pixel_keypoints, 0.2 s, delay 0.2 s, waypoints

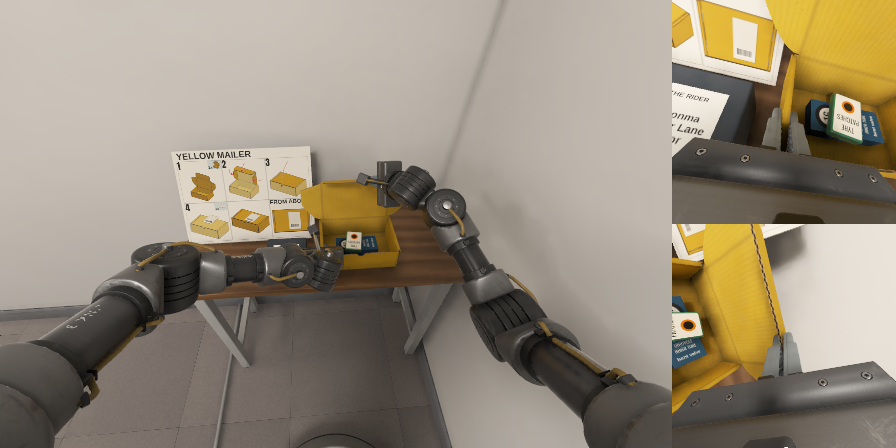R 107 -122 791, -26 -22 94, -4 -97 -24, 2. L -42 74 854, -6 -16 98, 100 -6 5, 9. Base. Head 0 47. Camera 737, 0 -68 -73

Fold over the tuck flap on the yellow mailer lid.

R555455519536445511536438512 L486551503489534503483535503 B500500500
